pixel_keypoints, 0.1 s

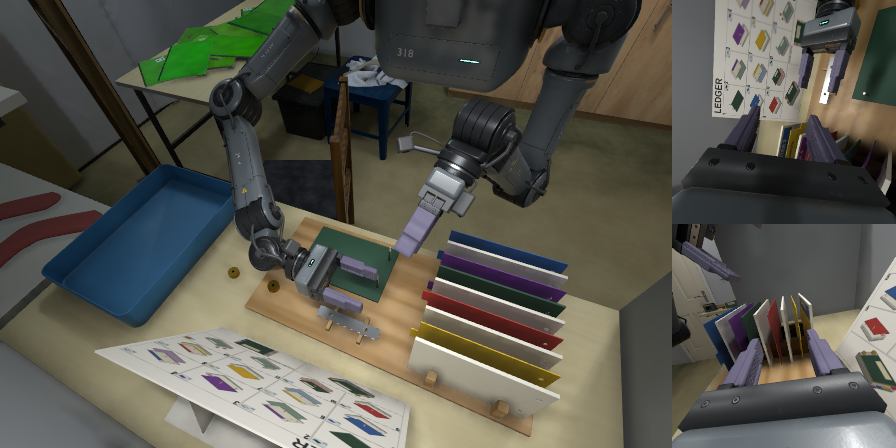R 52 121 635, 90 29 -32, -43 72 -55, 63. L 116 34 539, -49 85 19, 34 -1 94, 64. Base. Camera 704, -7 -63 -77

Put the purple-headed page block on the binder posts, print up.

R489576489551592475542626503 L613432502573528475569532533
